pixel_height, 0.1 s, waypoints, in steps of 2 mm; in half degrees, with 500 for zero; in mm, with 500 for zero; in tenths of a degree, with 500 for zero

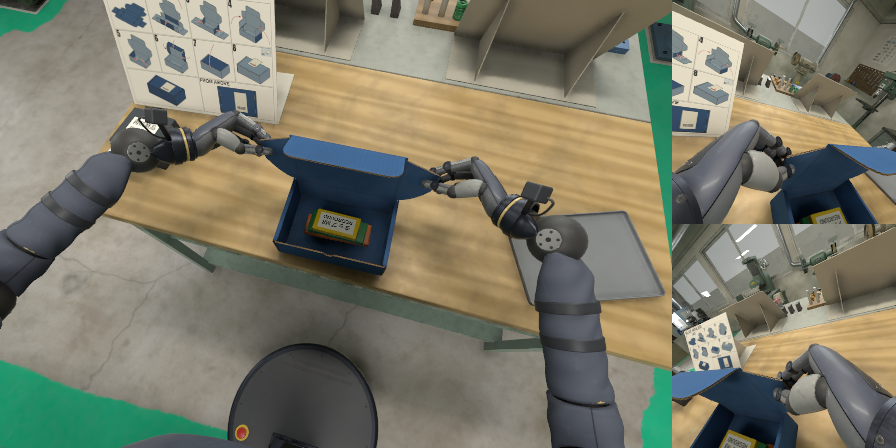R 171 503 300, -85 47 24, 27 0 96, 0, tips 16 39 124, 24 51 126, 5 52 125, -12 52 121, -28 50 110. L -139 503 378, 86 47 -19, -21 0 -98, 0, tips 16 -38 124, 24 -51 125, 3 -51 125, -12 -51 121, -27 -49 110. Base. Camera 1527, -1 92 39, 100 1 0

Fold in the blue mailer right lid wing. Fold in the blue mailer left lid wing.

R427182512500508500500t502527488i496484492m500495497r501497499l500500500 L266148512500492500500t502474488i496514493m502509495r500503499l500500500 B500500500
